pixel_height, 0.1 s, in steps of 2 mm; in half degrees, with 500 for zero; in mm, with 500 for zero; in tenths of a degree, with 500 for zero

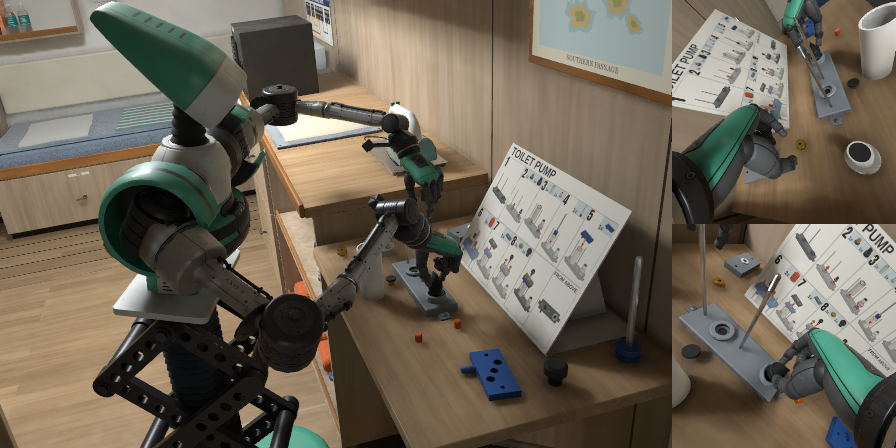R 141 679 1142, -4 100 7, 87 0 49, 9, tips 16 30 124, 16 64 125, 6 44 69, -10 41 61, -22 40 55. L 147 646 1418, 0 100 -1, -56 1 83, 20, tips 15 -23 124, 15 -72 125, 6 -44 74, -10 -40 66, -21 -39 60. Base. Camera 1550, -4 42 91, 100 10 0

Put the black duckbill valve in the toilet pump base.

R435277436499500500491t501507498i501492498m500500500r500499501l500500500 L421209452500500500499t500500500i500500500m500500500r500500499l500500500 B500500500
